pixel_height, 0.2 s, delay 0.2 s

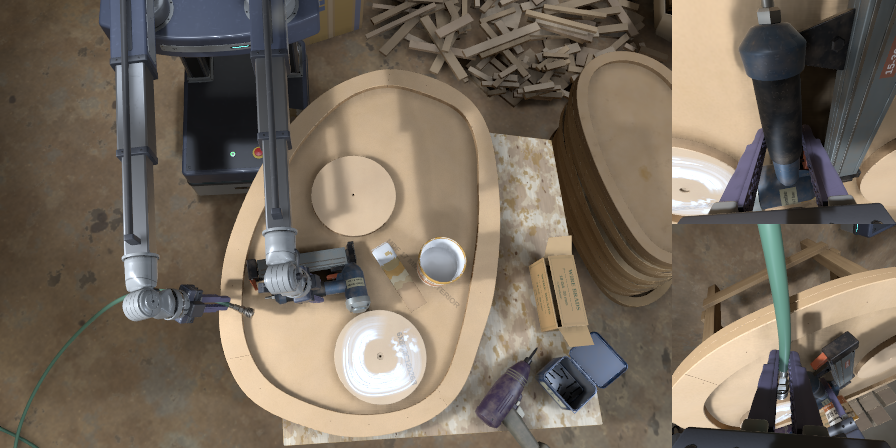R -277 1350 192, 55 83 13, 32 -35 88, 10. L -46 1381 229, 29 96 5, -18 0 98, 38. Camera 1432, 0 96 28, 100 0 0

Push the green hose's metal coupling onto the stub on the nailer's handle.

R224304073494470506490 L317289049500500505462
